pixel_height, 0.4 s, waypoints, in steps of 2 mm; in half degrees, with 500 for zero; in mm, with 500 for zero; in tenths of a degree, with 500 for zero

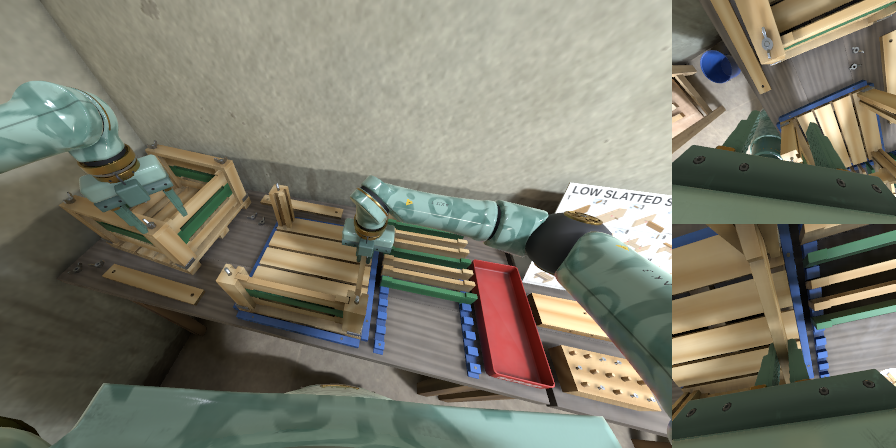R 72 505 303, 0 100 0, 98 0 -22, 12. L -362 352 306, 0 100 0, 79 0 62, 66. Base. Camera 1434, 0 77 64, 100 0 0

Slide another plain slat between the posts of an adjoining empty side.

R361267437500500500488 L161217541 B500500500
